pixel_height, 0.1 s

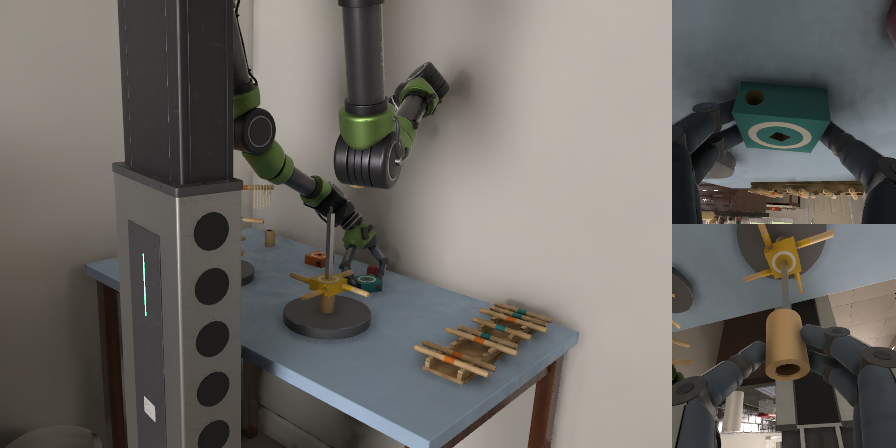R 61 243 1364, -43 85 -31, 58 0 -81, 24, tips 0 -21 145, 12 21 146, -12 20 146. L 103 560 1529, 18 85 -49, 93 1 36, 54, tips 0 33 145, 12 -38 146, -12 -38 147. Base. Camera 582, 1 26 97, 100 -4 0

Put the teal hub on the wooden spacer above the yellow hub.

R358169339500500500485t500506498i500491497m500497499 L366279022500500499485t500469489i500527494m500531492 B500500500
